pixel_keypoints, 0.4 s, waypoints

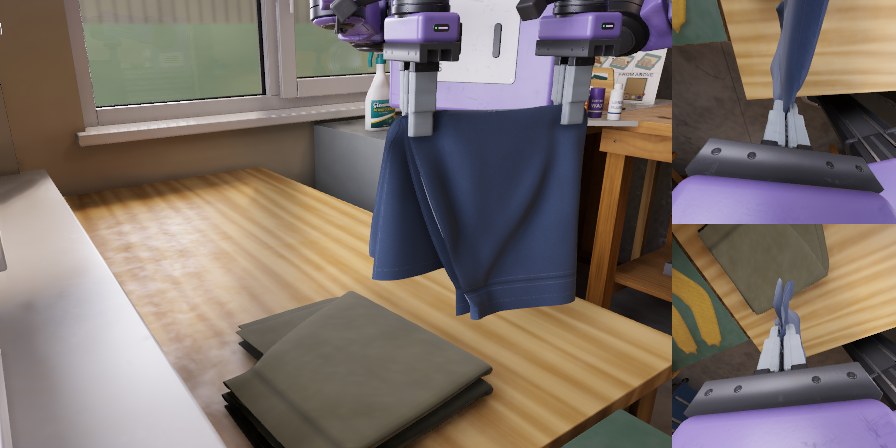R 97 -118 642, 2 95 33, -32 -30 90, 8. L 306 -145 709, 2 95 32, -32 -30 90, 7. Base. Camera 1188, -2 -94 -33

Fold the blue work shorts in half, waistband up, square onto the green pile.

R556192501558354500551350495 L731190463715339461725342465 B500500500
